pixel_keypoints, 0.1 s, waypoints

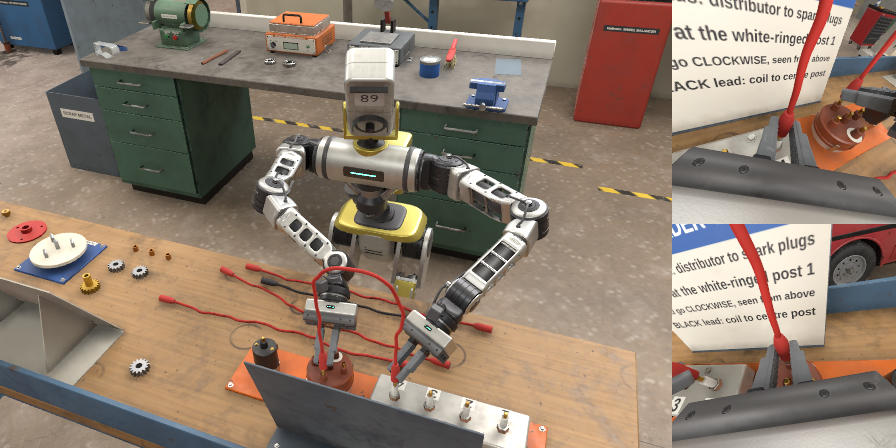R -26 283 1202, -16 90 -40, -98 -9 18, 17. L 127 303 1177, -67 72 -15, -62 -44 65, 17. Base. Camera 1070, -3 -82 -58

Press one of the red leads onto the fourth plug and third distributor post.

R496620502491703503482701501 L598655501557716498563724507 B500500500
